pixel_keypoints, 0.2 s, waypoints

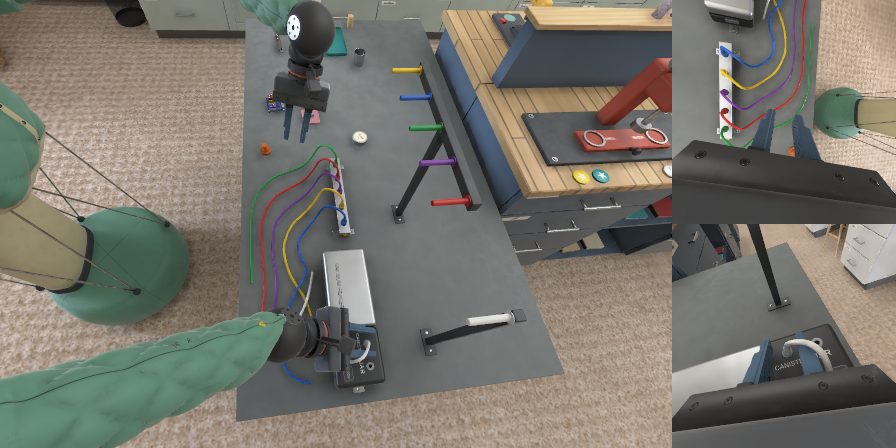R 66 245 621, 77 29 57, 0 89 -45, 35. L -93 -202 684, -23 74 63, -97 -15 -18, 25. Camera 742, 8 -45 -89

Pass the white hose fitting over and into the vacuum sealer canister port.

R478669482525651488526698483 L467285500449363500468369500
